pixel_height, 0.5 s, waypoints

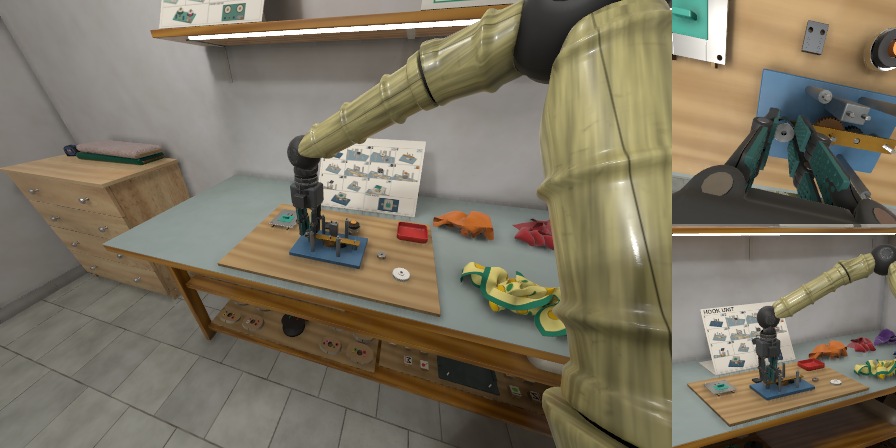R -82 386 583, 0 100 0, 93 0 -38, 22. Base. Head -7 32. Camera 465, 0 54 84, 100 0 0

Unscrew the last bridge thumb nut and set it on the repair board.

R310227079499368502495 B500500500
